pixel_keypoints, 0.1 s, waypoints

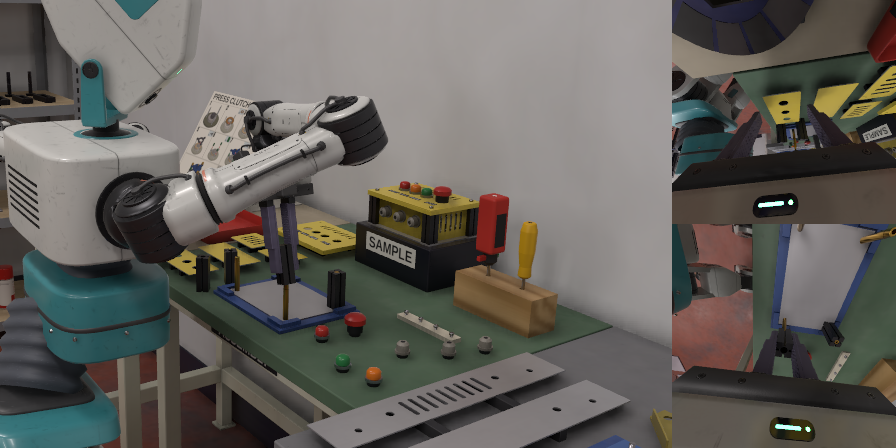R -92 72 1513, 11 99 9, 80 -14 58, 24. L -350 29 1835, 40 85 -35, 80 -14 58, 85. Base. Camera 598, 3 -96 -27

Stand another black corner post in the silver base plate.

R441461499443562504453559495 L319449500359514500315523500 B500500500
